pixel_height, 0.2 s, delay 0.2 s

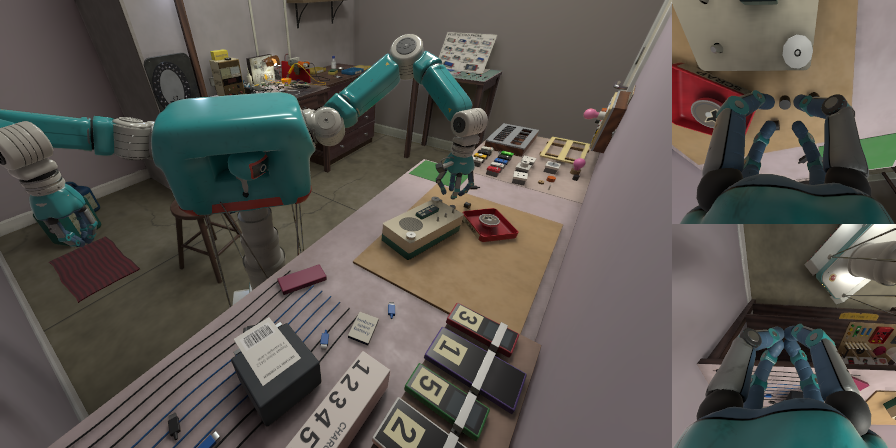R -561 421 521, 1 100 0, 99 -1 16, 5, tips 0 -9 124, 9 0 124, 0 9 123, -9 0 123. L 348 509 828, -1 100 -1, -98 0 18, 33, tips 0 23 123, 23 0 123, 0 -23 123, -23 0 123. Base. Camera 598, -1 60 80, 100 2 0

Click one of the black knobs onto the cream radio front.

R081238177500500500499t500500500i500500500m500500499r500500500 L453196058500502500501t500500500i500500500m500500500r500500500 B500500500
